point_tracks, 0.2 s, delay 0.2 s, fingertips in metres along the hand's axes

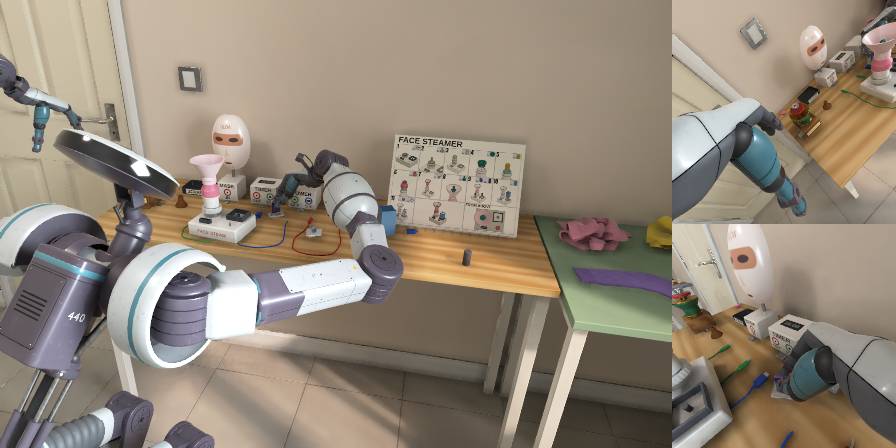R -196 -71 1651, -61 77 18, -27 -42 87, 0, tips 21 49 153, 25 70 155, 9 54 86. L -826 -249 1461, -3 90 44, -47 38 -79, 119, tips 21 14 152, 30 -130 154, 6 -130 154. Base. Camera 722, 3 -90 -44
0: (298.1, 174.0, 1.629)
1: (277.4, 203.2, 1.642)
2: (276.4, 200.9, 1.659)
3 thumb: (0.021, 0.049, 0.153)
4 index: (0.025, 0.070, 0.155)
5 middle: (0.009, 0.054, 0.086)
10: (49.1, 99.1, 1.408)
11: (36.2, 145.5, 1.406)
12: (79.2, 134.1, 1.517)
13 thumb: (0.021, 0.014, 0.152)
14 index: (0.030, -0.130, 0.154)
15 middle: (0.006, -0.130, 0.154)
base: (0.000, 0.000, 0.000)

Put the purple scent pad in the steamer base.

0: (292.5, 161.7, 1.580)
1: (270.6, 191.0, 1.600)
2: (270.4, 188.8, 1.618)
3 thumb: (0.022, 0.058, 0.150)
4 index: (0.026, 0.062, 0.152)
5 middle: (0.009, 0.054, 0.080)
10: (49.0, 99.1, 1.408)
11: (36.1, 145.5, 1.406)
12: (79.1, 134.1, 1.516)
